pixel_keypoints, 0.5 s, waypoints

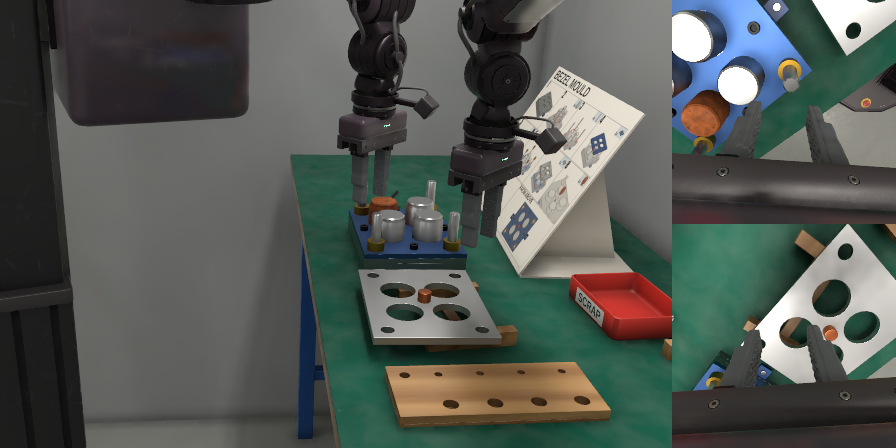R 191 11 1000, -4 93 35, -64 25 -72, 40. L 52 -50 1144, -4 93 36, -64 25 -73, 40. Base. Camera 488, 4 -93 -36

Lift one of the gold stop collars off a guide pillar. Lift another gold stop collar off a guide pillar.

R650380500 L536333500520456500543444500 B550607512
